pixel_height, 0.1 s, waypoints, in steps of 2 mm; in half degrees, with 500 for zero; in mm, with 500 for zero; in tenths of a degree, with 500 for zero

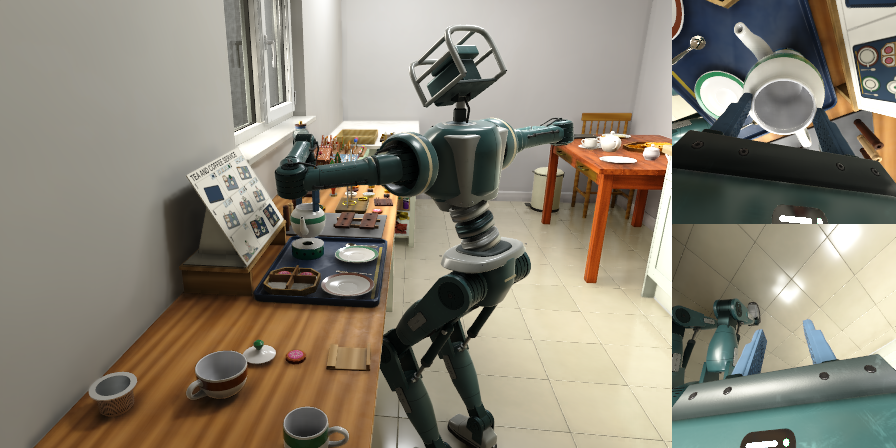R 542 539 1936, 0 100 0, 69 0 73, 49. L -105 483 1603, 0 100 1, -66 0 75, 80. Base. Camera 1411, -1 33 95, 100 2 0

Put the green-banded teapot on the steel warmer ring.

R472191436 L306205462500500500489 B500501500
